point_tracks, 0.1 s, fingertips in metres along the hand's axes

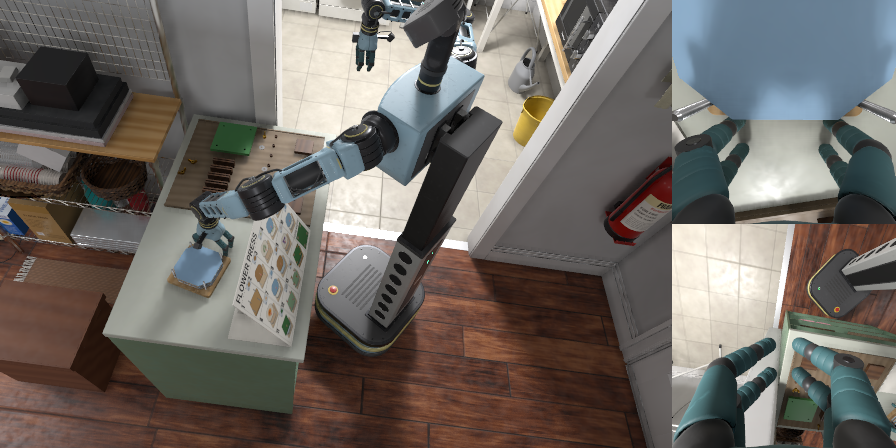R 99 -574 1600, -9 55 83, 8 83 -55, 16, tips 19 -16 131, 19 16 131, -19 16 131, -19 -16 131. L -406 68 1487, -10 55 83, -94 -33 11, 80, tips 18 49 132, 19 -48 132, -19 -48 131, -19 48 131. Base. Camera 2142, 9 -55 -83
0: (367.4, 33.5, 1.501)
1: (361.9, 60.5, 1.610)
2: (363.0, 66.9, 1.590)
3 thumb: (0.019, -0.016, 0.131)
4 index: (0.019, 0.016, 0.131)
5 middle: (-0.019, 0.016, 0.131)
6 ring: (-0.019, -0.016, 0.131)
10: (208.8, 223.7, 1.388)
11: (200.4, 238.4, 1.493)
12: (227.4, 248.5, 1.481)
13 thumb: (0.018, 0.049, 0.132)
14 index: (0.019, -0.048, 0.132)
15 middle: (-0.019, -0.048, 0.131)
16 ring: (-0.019, 0.048, 0.131)
base: (0.000, 0.000, 0.000)

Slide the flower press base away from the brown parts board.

0: (367.4, 33.5, 1.500)
1: (361.8, 60.6, 1.609)
2: (362.9, 66.9, 1.590)
5 middle: (-0.019, 0.017, 0.131)
10: (205.5, 229.4, 1.376)
11: (197.9, 244.2, 1.481)
12: (223.6, 253.8, 1.470)
13 thumb: (0.018, 0.046, 0.132)
14 index: (0.019, -0.042, 0.132)
15 middle: (-0.019, -0.041, 0.132)
16 ring: (-0.019, 0.040, 0.132)
